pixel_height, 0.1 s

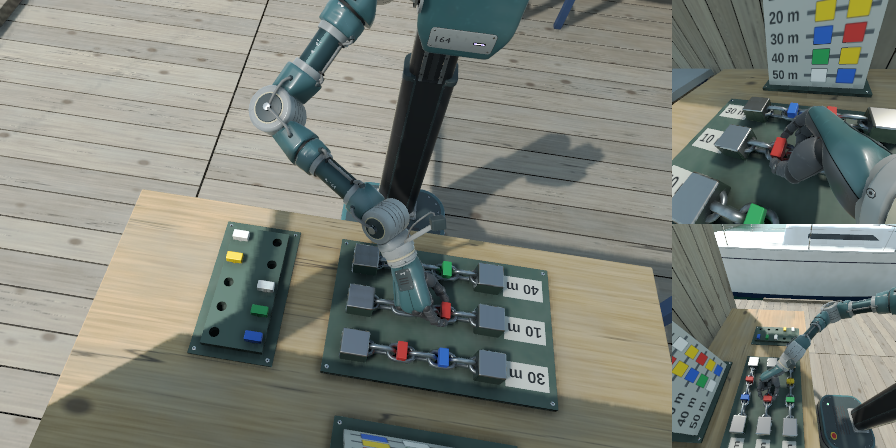R 259 933 374, 68 72 -11, -16 0 -99, 21, tips 17 22 124, 16 71 125, 6 44 63, -10 43 56, -22 42 51. Base. Camera 986, 4 85 52, 100 -5 0

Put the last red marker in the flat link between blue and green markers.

R444304066500500500507t499495500i500504500m500499506r500499504l500500503 B500500500
